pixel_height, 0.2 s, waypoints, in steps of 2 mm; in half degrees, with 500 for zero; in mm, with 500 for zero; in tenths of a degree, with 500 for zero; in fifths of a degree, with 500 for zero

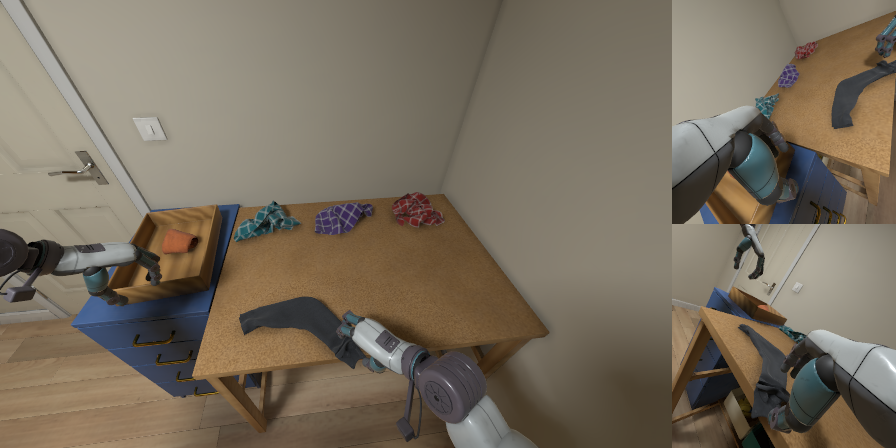R 50 642 270, -26 92 29, -62 -39 68, 66, tips 21 15 153, 30 101 155, 5 101 154. L -477 514 353, 0 100 0, -55 0 -83, 50, tips 22 -23 153, 30 -93 155, 6 -93 155. Base. Head -6 41. Camera 1506, 0 66 75, 100 0 0

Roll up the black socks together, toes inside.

R356348429503500502504t500498500i500502500m500502500 L136287496500499500499t500500500i500500500m500500500 B500500500
